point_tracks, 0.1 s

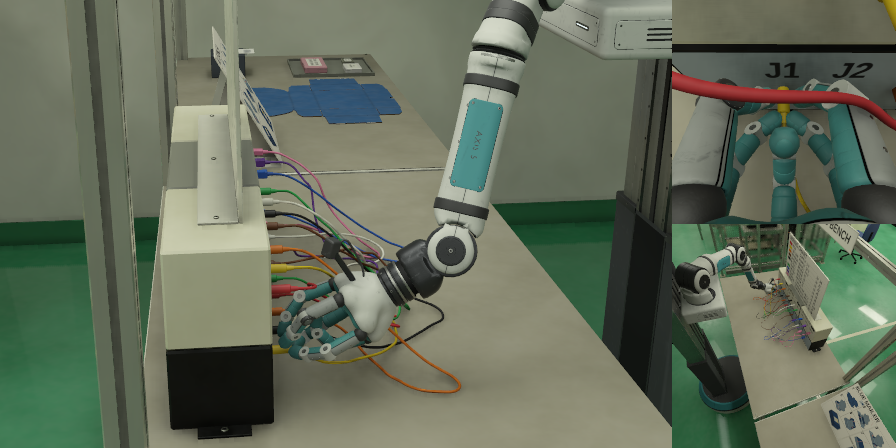R -55 169 1413, -85 53 9, 35 42 84, 21, tips 0 -24 147, 24 -8 146, 6 7 144, 13 -17 93, -8 -4 144. Base. Camera 716, 0 -94 -35
0: (368.5, 299.8, 1.403)
1: (289.4, 340.1, 1.396)
2: (300.6, 349.5, 1.430)
3: (0.000, -0.024, 0.147)
4: (0.024, -0.008, 0.146)
5: (0.006, 0.007, 0.144)
6: (0.013, -0.017, 0.093)
7: (-0.008, -0.004, 0.144)
base: (0.000, 0.000, 0.000)

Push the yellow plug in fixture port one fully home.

0: (362.6, 297.8, 1.400)
1: (285.4, 339.8, 1.399)
2: (292.6, 345.9, 1.421)
3: (0.000, -0.025, 0.147)
5: (-0.002, -0.002, 0.138)
6: (0.013, -0.017, 0.094)
7: (0.002, 0.001, 0.138)
